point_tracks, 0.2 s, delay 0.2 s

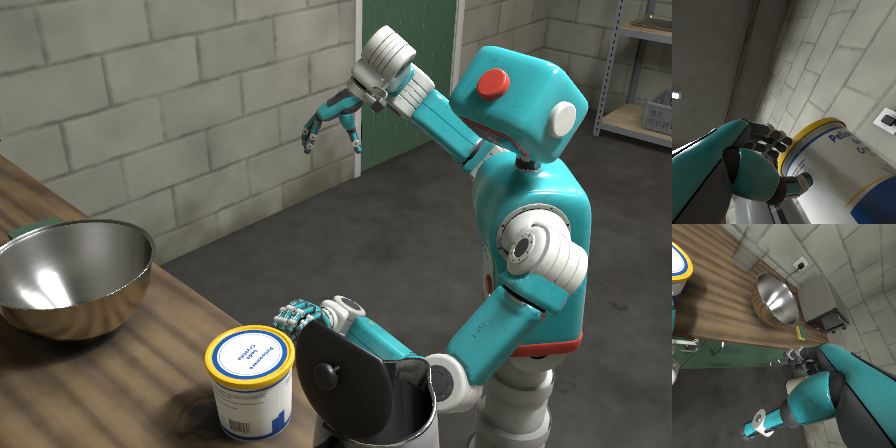R -5 -115 1019, 0 87 50, -100 -2 4, 63, tips 10 -8 81, 14 69 82, 3 70 83, -8 70 80, -19 69 68. L -77 156 932, -52 50 -69, 5 83 56, 31, tips 10 -10 82, 14 -51 83, 3 -51 82, -8 -52 80, -19 -53 72. Camera 1585, -1 -87 -49
0: (331.6, 69.9, 0.959)
1: (359.3, 147.8, 1.017)
2: (304.5, 146.9, 1.021)
3: (0.010, -0.008, 0.081)
4: (0.014, 0.069, 0.082)
5: (0.003, 0.070, 0.083)
6: (-0.008, 0.070, 0.080)
7: (-0.019, 0.069, 0.068)
10: (325.2, 286.5, 1.015)
11: (281.4, 348.6, 0.946)
12: (277.7, 321.8, 0.918)
13: (0.010, -0.010, 0.082)
14: (0.014, -0.051, 0.083)
15: (0.003, -0.051, 0.082)
16: (-0.008, -0.052, 0.080)
17: (-0.019, -0.053, 0.072)

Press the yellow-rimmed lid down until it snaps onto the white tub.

0: (331.6, 69.8, 0.959)
1: (359.4, 147.7, 1.017)
2: (304.6, 146.8, 1.020)
10: (332.2, 271.3, 0.992)
11: (284.2, 337.5, 0.941)
12: (276.8, 313.3, 0.909)
14: (0.014, -0.050, 0.083)
17: (-0.018, -0.053, 0.072)
